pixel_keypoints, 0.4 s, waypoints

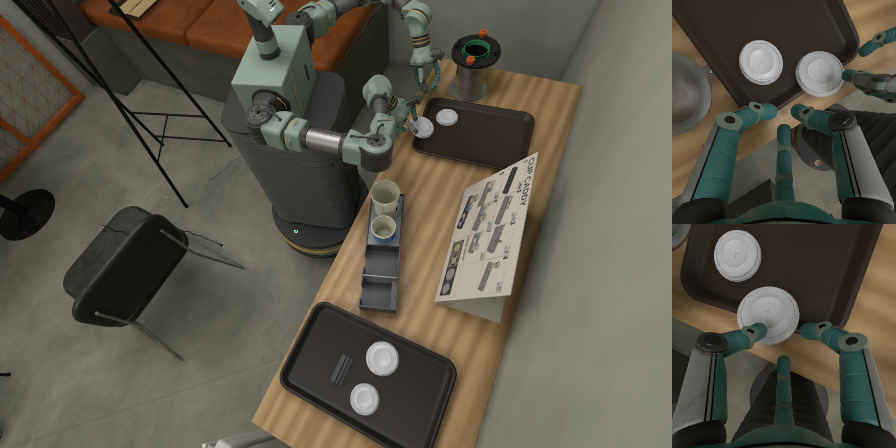R 280 -366 1338, 62 29 72, -43 90 0, 45, tips 0 -31 147, 26 15 146, -26 15 146. L 345 -515 1356, 26 80 54, -46 59 -66, 20, tips 0 18 147, 16 -9 147, -16 -9 146. Base. Camera 1130, -15 -44 -89

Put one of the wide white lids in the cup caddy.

R553317540577335521569356521t500500500i500500500m500500500 L584242500587296495591289501t500500499i500500500m500500500 B500500500
